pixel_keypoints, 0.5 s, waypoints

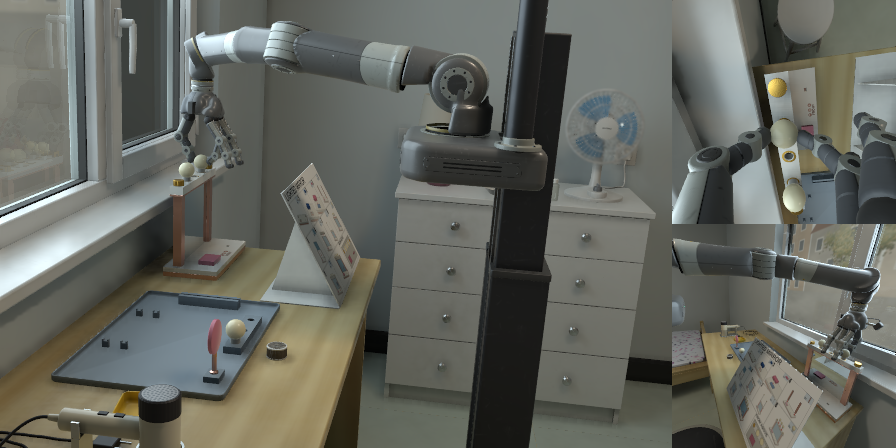R -364 -183 2158, -6 97 25, 95 14 -30, 32, tips 0 -28 175, 30 99 175, 0 27 177, -30 99 174. Base. Camera 653, 5 -97 -25

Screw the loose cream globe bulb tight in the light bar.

R366334500362398503369401498t500503499i500509495m500493498r500510494 B500500500
